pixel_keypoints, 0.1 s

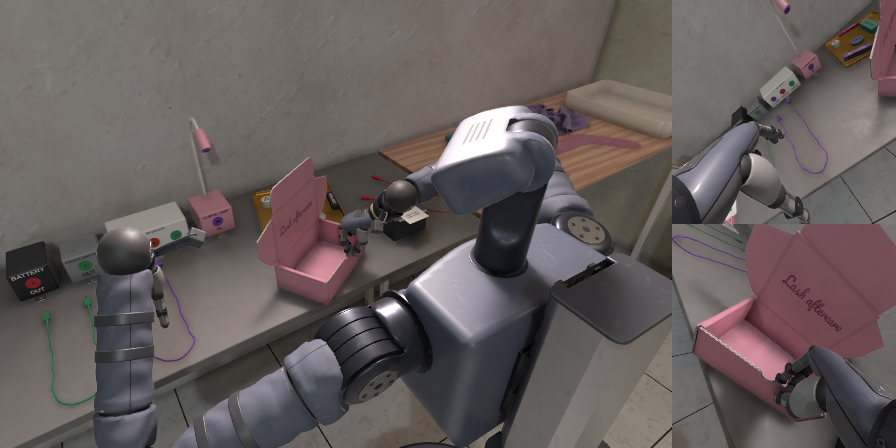R 42 70 1145, -4 79 61, -90 -29 32, 0, tips 15 39 124, 26 51 126, 3 51 124, -10 41 57, -22 41 52. L -332 142 818, 2 81 58, 49 50 -71, 96, tips 15 12 123, 23 -106 124, 6 -106 125, -10 -40 66, -21 -39 60. Base. Camera 1588, -2 -81 -58

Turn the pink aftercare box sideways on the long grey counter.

R513481506513538505506536503t503527487i494486493m503490494r499501499l500500500 L303537500t500500500i500500500m500500500r500500500l499500500 B500500500
